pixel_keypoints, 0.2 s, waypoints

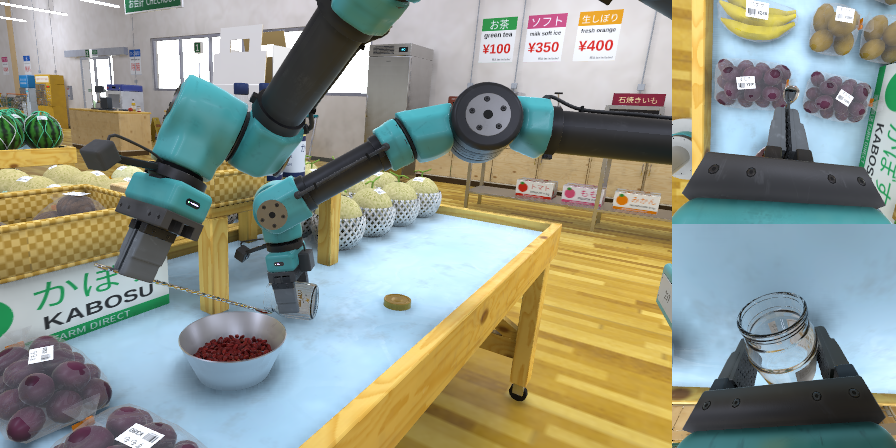R -81 144 889, 15 97 21, 20 -24 95, 69. L -224 49 514, -35 92 -16, -78 -19 59, 3. Camera 403, 4 -97 -25

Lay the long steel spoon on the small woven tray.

R449517498454617503465594493 L344420500297560497306566503
